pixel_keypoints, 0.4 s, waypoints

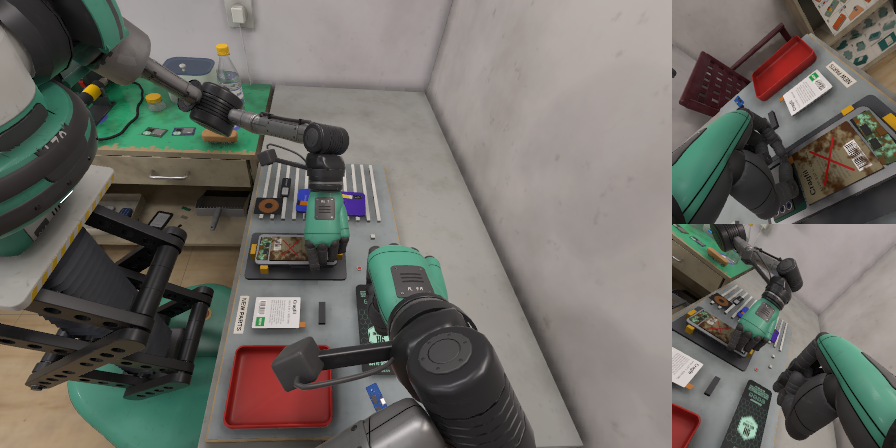R 49 92 398, -7 44 90, 1 -90 44, 0, tips 21 44 81, 18 47 124, 6 44 74, -10 40 66, -22 38 60. L -39 65 597, -6 68 73, -4 -73 68, 2, tips 18 -34 105, 18 -59 108, 6 -43 69, -10 -41 62, -22 -39 56. Base. Camera 538, 6 -65 -75

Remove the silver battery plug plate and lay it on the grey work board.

R559561500537617500536593500t500500500i500501501m500500500r500500500l500500500 L480479493479542490479552496t499498499i501504498m500500501r500500501l500500501 B500499500
